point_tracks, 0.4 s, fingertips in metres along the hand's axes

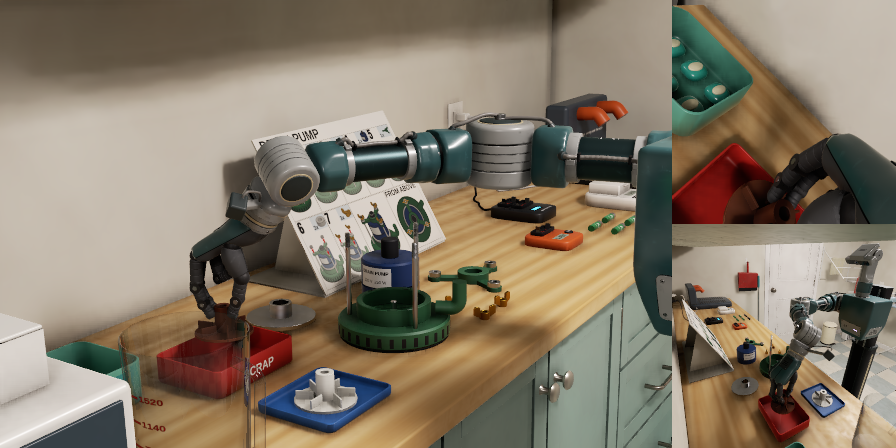R -159 116 1303, 4 97 24, -91 -7 41, 16, tips 15 30 124, 24 60 125, 6 62 125, -10 43 56, -22 42 51. Camera 523, -3 -97 -25
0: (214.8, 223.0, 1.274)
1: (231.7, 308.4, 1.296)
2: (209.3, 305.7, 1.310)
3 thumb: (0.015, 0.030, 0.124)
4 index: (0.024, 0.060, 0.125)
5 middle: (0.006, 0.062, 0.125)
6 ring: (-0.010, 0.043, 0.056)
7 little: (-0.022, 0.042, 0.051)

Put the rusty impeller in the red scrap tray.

0: (216.3, 234.4, 1.276)
1: (228.0, 318.8, 1.301)
2: (215.1, 317.1, 1.310)
3 thumb: (0.015, 0.040, 0.121)
4 index: (0.023, 0.055, 0.124)
5 middle: (0.005, 0.055, 0.123)
6 ring: (-0.010, 0.043, 0.055)
7 little: (-0.021, 0.041, 0.051)
